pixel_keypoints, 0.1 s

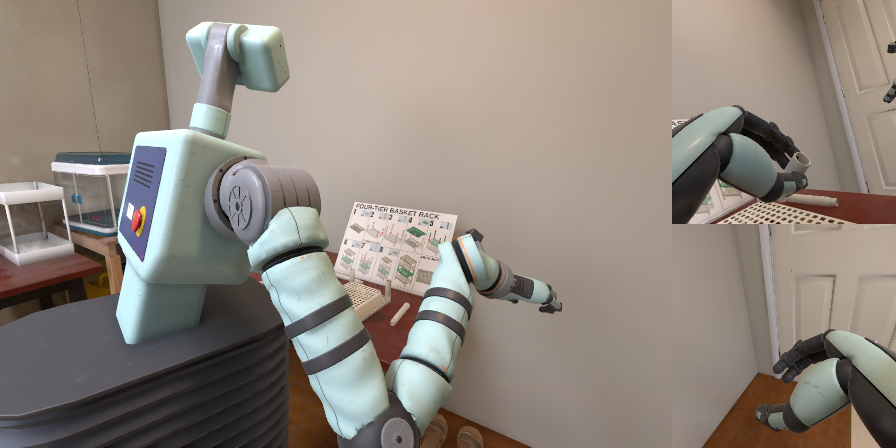R 366 148 616, 42 51 75, 84 9 -53, 34, tips 12 16 104, 20 62 105, 5 62 105. L -25 149 945, 72 59 -36, -67 73 -14, 12, tips 12 -24 104, 20 -49 105, 6 -48 106. Base. Camera 1109, 2 -97 -24

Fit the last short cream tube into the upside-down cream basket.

R692579500t500500500i500500500m500500500 L465540494491581490495574492t502484495i499507498m499508496
